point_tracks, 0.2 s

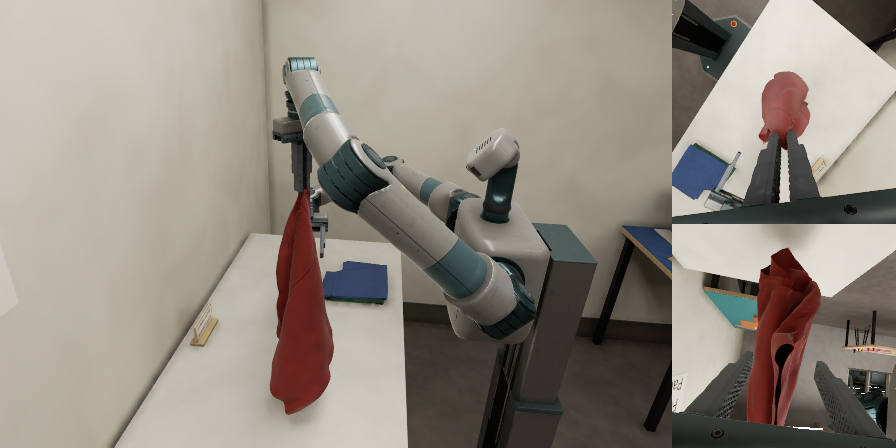R -90 90 1431, 1 69 -73, 100 1 2, 78. L -83 -93 1109, -3 91 42, -79 24 -57, 9. Base. Camera 1869, 3 -91 -42
0: (307.6, 225.4, 1.518)
1: (290.6, 251.8, 1.430)
2: (322.0, 252.0, 1.432)
10: (300.7, 135.9, 1.059)
11: (295.9, 185.9, 1.101)
12: (305.9, 183.6, 1.118)
base: (0.000, 0.000, 0.000)

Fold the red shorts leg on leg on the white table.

0: (313.2, 227.8, 1.483)
1: (293.2, 256.2, 1.405)
2: (325.0, 257.9, 1.400)
10: (300.9, 135.5, 1.059)
11: (296.6, 185.4, 1.102)
12: (305.4, 183.4, 1.116)
